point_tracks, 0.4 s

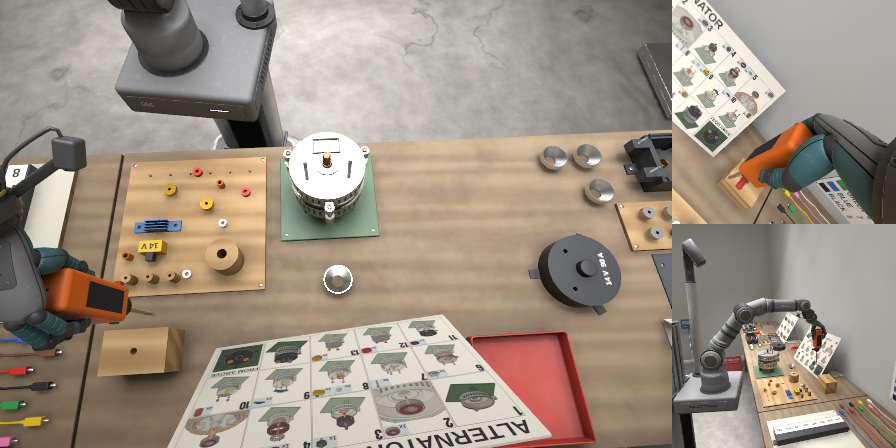R -272 81 373, -2 34 94, 14 93 -34, 36, tips 17 14 105, 17 62 105, 3 62 105. Base. Camera 674, 1 -35 -94
0: (-31.1, 276.6, 0.260)
1: (80.6, 273.7, 0.382)
2: (74.8, 326.4, 0.363)
3: (0.017, 0.014, 0.105)
4: (0.017, 0.062, 0.105)
5: (0.003, 0.062, 0.105)
base: (0.000, 0.000, 0.000)

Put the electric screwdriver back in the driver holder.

0: (-67.9, 348.4, 0.285)
1: (47.2, 331.6, 0.404)
2: (40.2, 369.6, 0.390)
3: (0.018, 0.048, 0.093)
4: (0.017, 0.040, 0.098)
5: (0.003, 0.050, 0.101)
